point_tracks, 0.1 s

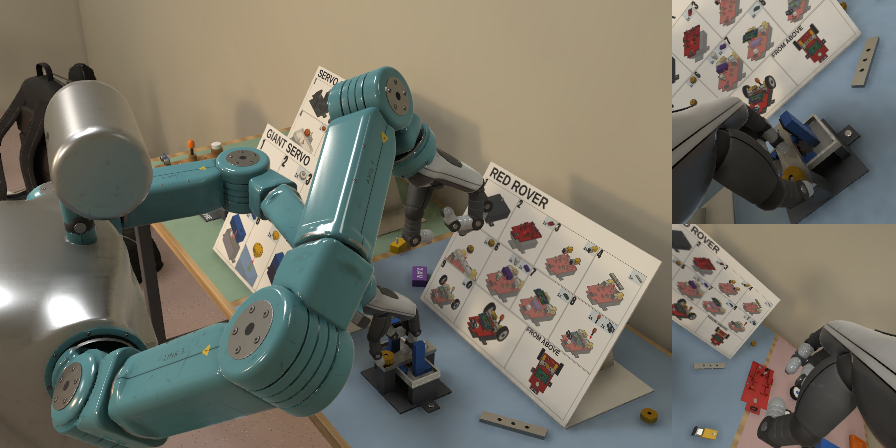R 131 21 1012, 2 88 48, 93 -19 32, 19, tips 17 23 106, 17 71 107, 6 43 74. L 95 211 1386, 2 88 48, -86 25 -43, 23, tips 17 -19 125, 16 -71 125, 6 -44 74. Base. Camera 928, -2 -88 -48
0: (448.9, 148.7, 0.955)
1: (429.9, 244.2, 1.006)
2: (458.9, 237.7, 1.019)
3: (0.017, 0.023, 0.106)
4: (0.017, 0.071, 0.107)
5: (0.006, 0.043, 0.074)
10: (393.8, 290.2, 1.329)
11: (381.6, 356.0, 1.377)
12: (403.8, 347.5, 1.395)
13: (0.017, -0.019, 0.125)
14: (0.016, -0.071, 0.125)
15: (0.006, -0.044, 0.074)
base: (0.000, 0.000, 0.000)

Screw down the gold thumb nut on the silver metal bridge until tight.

0: (449.2, 148.6, 0.956)
1: (430.0, 244.0, 1.007)
2: (459.0, 237.5, 1.019)
10: (389.7, 290.4, 1.331)
11: (381.1, 354.8, 1.381)
12: (396.6, 348.8, 1.394)
13: (0.016, -0.033, 0.122)
14: (0.017, -0.060, 0.123)
15: (0.006, -0.044, 0.072)
